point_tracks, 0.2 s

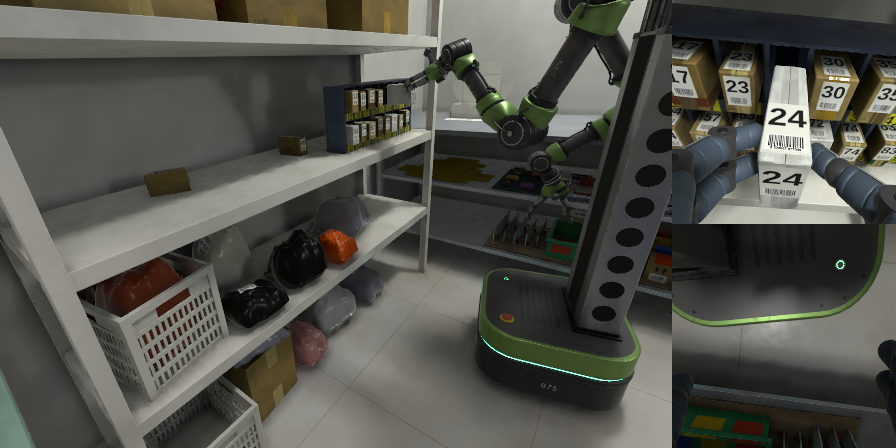R 860 -26 1362, 6 91 41, -91 -12 39, 126, tips 0 -75 146, 12 74 147, -12 74 147. L 287 -528 1304, -66 23 71, 62 -35 70, 27, tips 0 23 145, 12 -22 146, -12 -22 146. Base. Camera 1114, -6 -91 -41
0: (554.2, 188.2, 1.312)
1: (569.4, 218.6, 1.333)
2: (527.4, 214.5, 1.391)
3: (0.000, -0.075, 0.146)
4: (0.012, 0.074, 0.147)
5: (-0.012, 0.074, 0.147)
10: (436.6, 69.1, 1.218)
11: (412.2, 86.0, 1.320)
12: (406.4, 86.9, 1.287)
13: (0.000, 0.023, 0.145)
14: (0.012, -0.022, 0.146)
15: (-0.012, -0.022, 0.146)
base: (0.000, 0.000, 0.000)

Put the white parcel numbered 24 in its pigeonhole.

10: (433.0, 69.5, 1.227)
11: (408.0, 86.4, 1.323)
12: (404.1, 87.0, 1.300)
13: (0.000, 0.014, 0.143)
14: (0.012, -0.014, 0.144)
15: (-0.012, -0.014, 0.144)
